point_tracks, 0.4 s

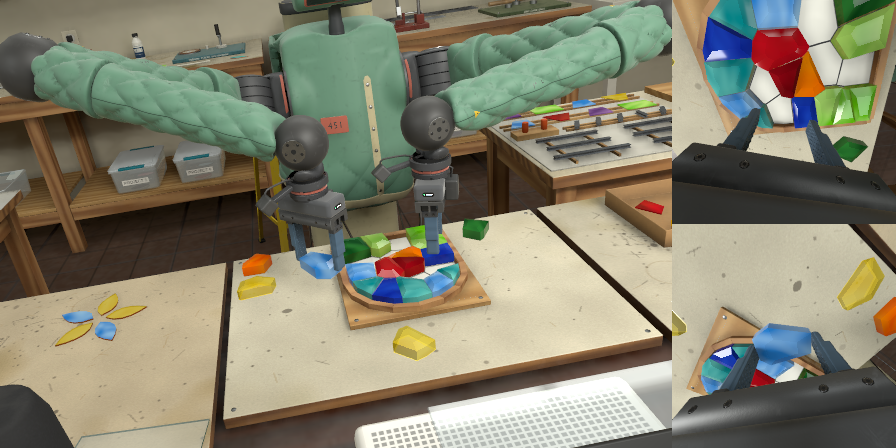R -28 58 1018, 13 89 43, -80 -16 57, 72. L 175 23 1043, 13 89 43, 23 -45 87, 65. Camera 1371, -13 -89 -43
0: (308.4, 193.1, 0.967)
1: (340.1, 261.7, 0.992)
2: (298.2, 251.4, 1.045)
10: (429.8, 173.0, 0.992)
11: (435.6, 225.1, 1.080)
12: (431.7, 247.4, 1.006)

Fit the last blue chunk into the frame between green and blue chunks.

0: (324.9, 183.3, 0.991)
1: (356.0, 246.7, 1.029)
2: (312.6, 244.6, 1.057)
10: (451.5, 154.9, 1.057)
11: (458.2, 205.1, 1.144)
12: (450.4, 225.0, 1.074)
